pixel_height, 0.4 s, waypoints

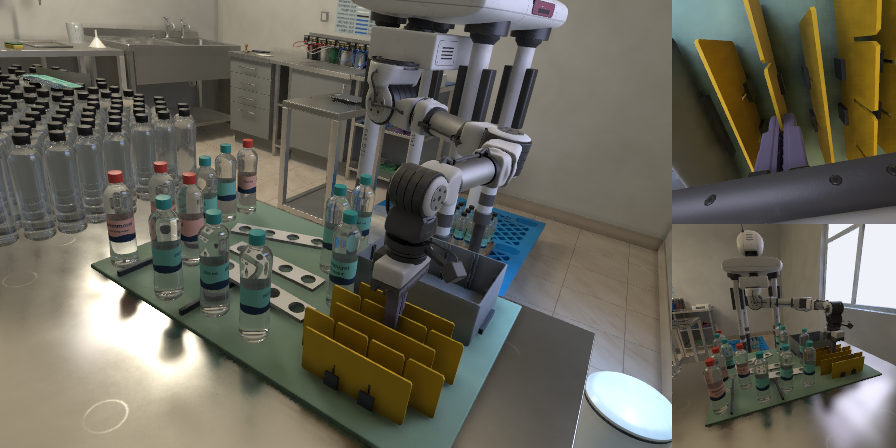R 138 435 577, 0 100 -1, -56 -1 -83, 2. Base. Camera 513, 5 43 90, 99 -11 0

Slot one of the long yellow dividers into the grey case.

R408279152500500500498
